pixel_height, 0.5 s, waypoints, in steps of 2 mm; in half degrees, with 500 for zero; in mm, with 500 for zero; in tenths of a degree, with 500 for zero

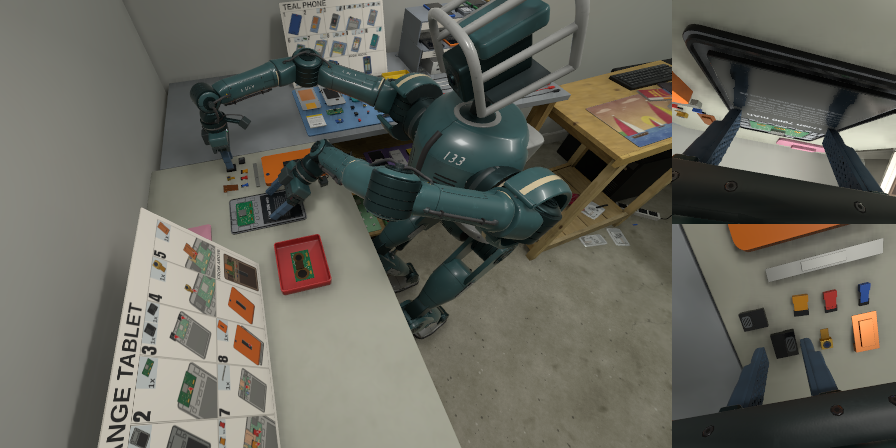R -342 630 743, 0 100 0, 26 0 -97, 35. L -185 642 574, -73 66 -20, 26 0 -97, 86. Base. Camera 1516, -1 79 61, 100 1 0

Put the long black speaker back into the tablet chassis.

R228160440499500500501 L273204432500500497500 B500500500
